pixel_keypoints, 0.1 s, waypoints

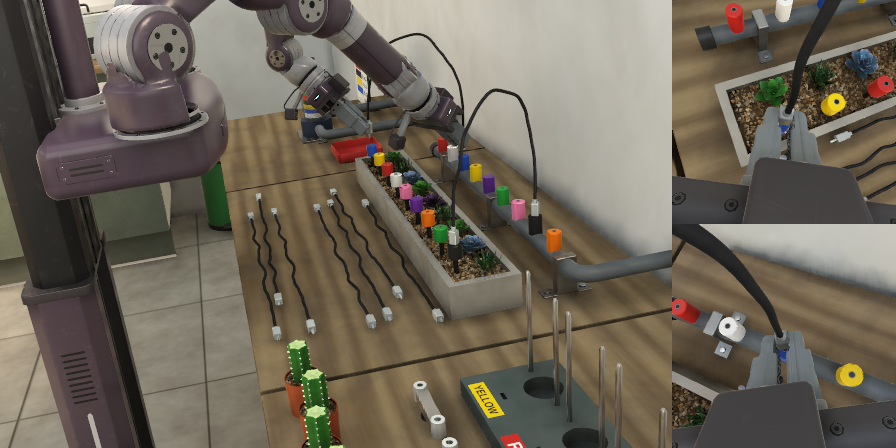R 241 -167 1578, 61 43 67, 65 21 -73, 11. L 55 -205 1696, 74 67 2, -33 38 -86, 11. Base. Camera 589, -12 -92 -37

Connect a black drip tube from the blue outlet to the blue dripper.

R589326501617373498625375503 L484300501525360504528356498 B499500500
